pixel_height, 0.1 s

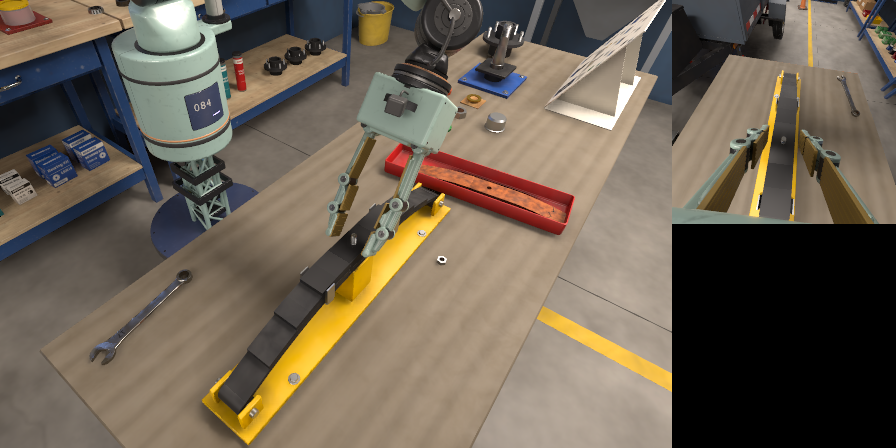R 40 495 478, -37 80 -47, -79 0 61, 60. Camera 645, 1 71 71, 100 -2 0

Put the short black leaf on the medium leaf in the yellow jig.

R354231149500500500504
